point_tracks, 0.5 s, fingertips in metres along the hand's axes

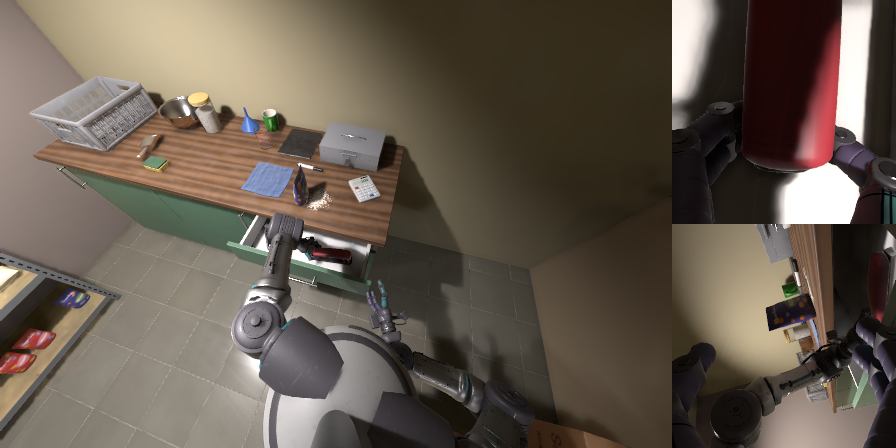R 112 187 638, -21 -78 59, -20 62 76, 68, tips 0 -40 96, 8 40 97, -8 39 97. L -70 116 878, 70 49 52, -17 82 -55, 23, tips 0 18 96, 8 -16 96, -8 -16 96. Camera 1505, 0 -55 -84
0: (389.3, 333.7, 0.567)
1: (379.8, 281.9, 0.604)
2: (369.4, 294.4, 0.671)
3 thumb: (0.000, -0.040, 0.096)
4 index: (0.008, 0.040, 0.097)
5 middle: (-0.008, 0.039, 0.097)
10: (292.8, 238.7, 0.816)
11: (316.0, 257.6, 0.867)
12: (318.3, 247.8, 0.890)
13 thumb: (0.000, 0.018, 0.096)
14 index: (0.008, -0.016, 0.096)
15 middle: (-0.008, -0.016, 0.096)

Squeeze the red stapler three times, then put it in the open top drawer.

0: (389.2, 333.4, 0.568)
1: (379.6, 281.8, 0.604)
2: (369.3, 294.2, 0.671)
5 middle: (-0.008, 0.040, 0.097)
10: (292.9, 238.5, 0.815)
11: (315.8, 258.0, 0.865)
12: (318.4, 247.3, 0.891)
13 thumb: (0.000, 0.022, 0.096)
14 index: (0.008, -0.019, 0.096)
15 middle: (-0.008, -0.019, 0.096)
